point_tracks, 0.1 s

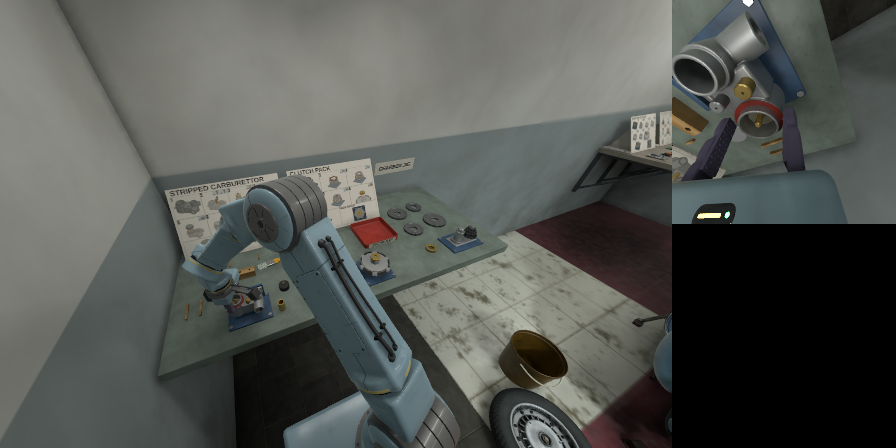R -305 245 655, 1 79 61, 9 61 -79, 58. Camera 1467, 0 -80 -60
0: (216.9, 281.0, 0.581)
1: (234.2, 295.4, 0.685)
2: (226.8, 319.5, 0.624)

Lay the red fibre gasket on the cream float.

0: (217.1, 280.8, 0.582)
1: (234.6, 294.3, 0.689)
2: (226.4, 320.8, 0.621)
